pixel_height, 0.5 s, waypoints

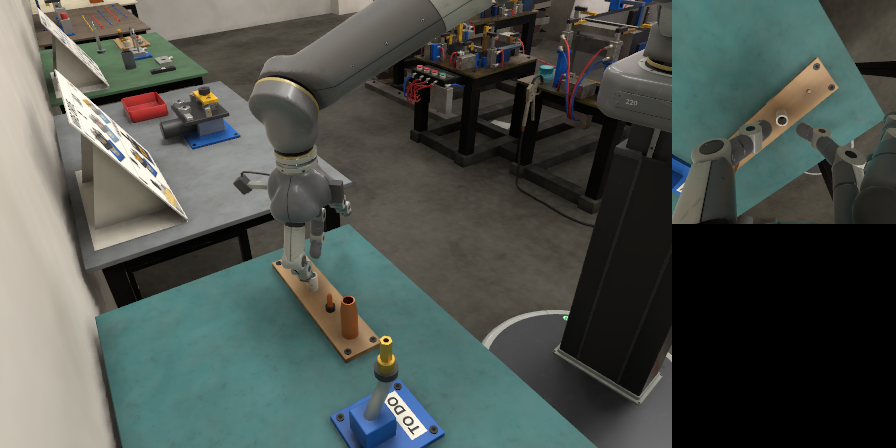R -71 487 635, 1 100 5, 27 -5 96, 32, tips 0 -29 176, 30 125 157, 0 27 178, -30 125 157. Camera 561, -3 55 83, 100 6 0

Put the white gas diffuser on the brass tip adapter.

R310272042500500500501t500500500i500500500m500500500r500500500
